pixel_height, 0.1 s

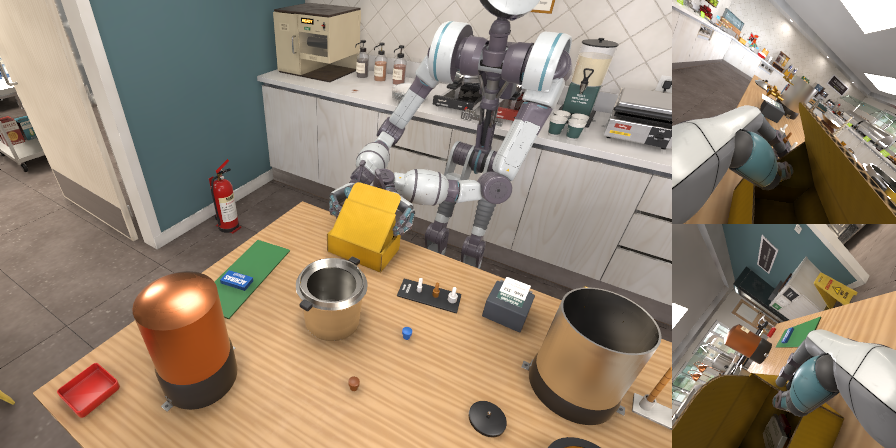R 35 883 1325, 17 12 -98, -98 13 -15, 12, tips 21 38 155, 29 70 155, 6 72 155. L 209 881 1211, -37 36 -86, -91 5 41, 0, tips 22 -48 153, 32 -66 156, 5 -66 154. Base. Camera 1000, 0 58 82, 100 0 0

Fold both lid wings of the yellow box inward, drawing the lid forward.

R345211115500499500505t500496499i499503499m500505500 L392227119500501499500t503479492i497517493m501507497 B500500500
